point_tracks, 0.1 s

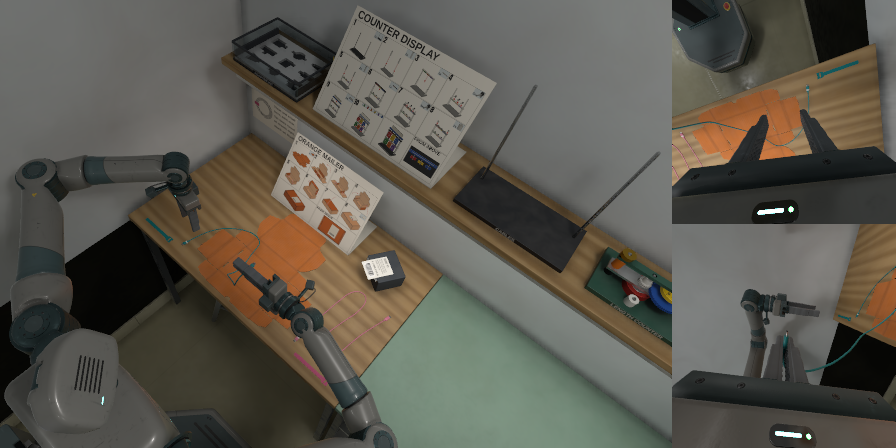R -273 113 1248, -76 -57 30, -10 57 82, 5. L -477 -12 1456, -11 57 82, -63 -68 39, 60. Base. Camera 2308, 11 -56 -82
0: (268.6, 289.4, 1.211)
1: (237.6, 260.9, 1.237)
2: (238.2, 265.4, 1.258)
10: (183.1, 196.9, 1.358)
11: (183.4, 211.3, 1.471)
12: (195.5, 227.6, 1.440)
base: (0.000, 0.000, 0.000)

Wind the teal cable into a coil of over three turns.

0: (268.7, 289.4, 1.212)
1: (237.7, 261.4, 1.240)
2: (238.2, 264.9, 1.256)
10: (179.2, 203.1, 1.427)
11: (180.1, 216.2, 1.541)
12: (191.1, 232.2, 1.510)
